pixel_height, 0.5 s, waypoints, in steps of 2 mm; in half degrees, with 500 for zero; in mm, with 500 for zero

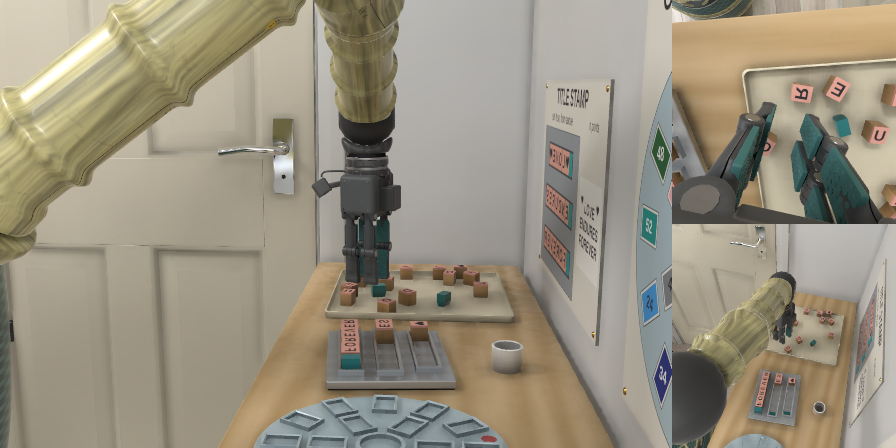R 46 283 1130, 1 100 -1, 45 1 89, 28. Camera 1150, 0 18 98, 100 1 0

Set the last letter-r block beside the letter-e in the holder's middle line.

R361271429501484500500
